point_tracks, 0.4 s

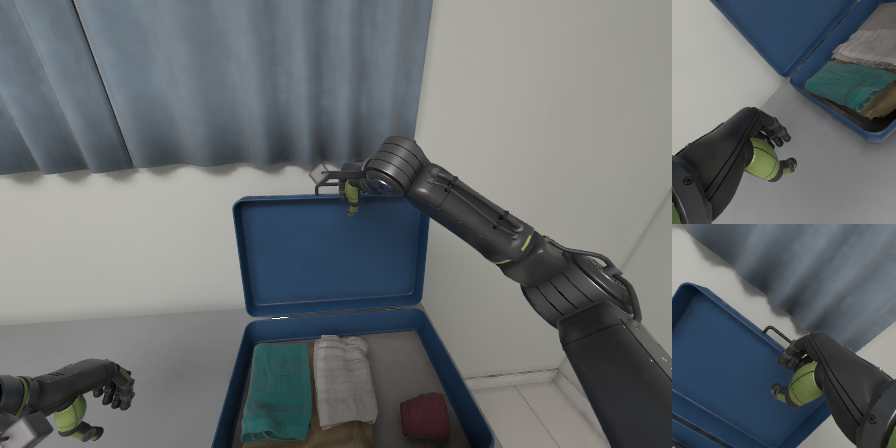R 27 -47 552, -11 59 80, -19 -80 57, 31, tips 14 24 124, 21 70 125, 4 70 125, -13 70 122, -28 73 109. L -369 312 398, 0 90 43, -16 43 -89, 26, tips 15 -26 125, 21 -67 126, 4 -67 126, -13 -67 121, -28 -69 109. Base. Head -8 26. Camera 1454, 0 -90 -44
0: (356.3, 159.8, 0.456)
1: (349.3, 211.0, 0.538)
2: (344.5, 193.7, 0.567)
3: (0.014, 0.024, 0.124)
4: (0.021, 0.070, 0.125)
5: (0.004, 0.070, 0.125)
6: (-0.013, 0.070, 0.122)
7: (-0.028, 0.073, 0.109)
10: (73.8, 367.2, 0.346)
11: (93.4, 431.6, 0.377)
12: (121.4, 399.7, 0.418)
13: (0.015, -0.026, 0.125)
14: (0.021, -0.067, 0.126)
15: (0.004, -0.067, 0.126)
16: (-0.013, -0.067, 0.121)
17: (-0.028, -0.069, 0.109)
base: (0.000, 0.000, 0.000)
head: (-0.139, 0.455)

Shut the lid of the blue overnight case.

0: (340.0, 131.2, 0.494)
1: (336.3, 182.5, 0.577)
2: (333.4, 167.4, 0.606)
3: (0.015, 0.024, 0.124)
7: (-0.028, 0.072, 0.109)
10: (59.2, 371.8, 0.343)
11: (79.2, 436.5, 0.374)
12: (109.2, 403.9, 0.415)
